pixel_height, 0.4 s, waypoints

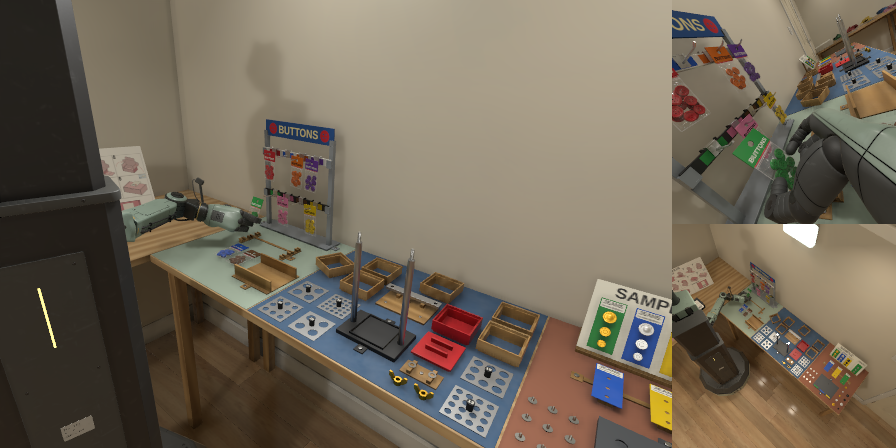R -276 477 1249, 56 39 73, 79 0 -61, 24, tips 22 26 129, 22 86 130, 8 54 76, -13 51 67. Base. Camera 552, 2 36 93, 100 -4 0

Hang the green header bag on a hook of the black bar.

R256213088503500497485t500505499i501494498m500500500r500500500 B500500500
